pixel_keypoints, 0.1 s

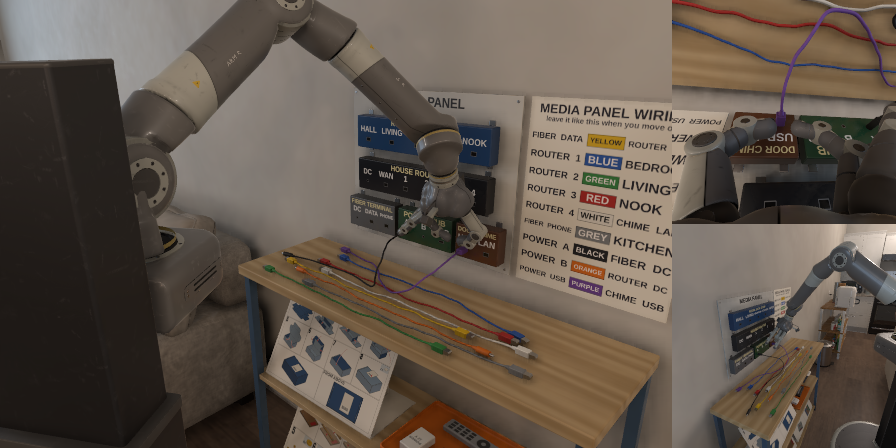R 273 40 1202, 26 75 61, -74 -25 62, 17, tips 0 -21 158, 30 125 157, 0 19 160, -30 124 157. Base. Camera 582, -3 -95 -33

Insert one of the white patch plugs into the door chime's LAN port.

R598456496608518501596514495t500500500i500500500m500500500r500500500
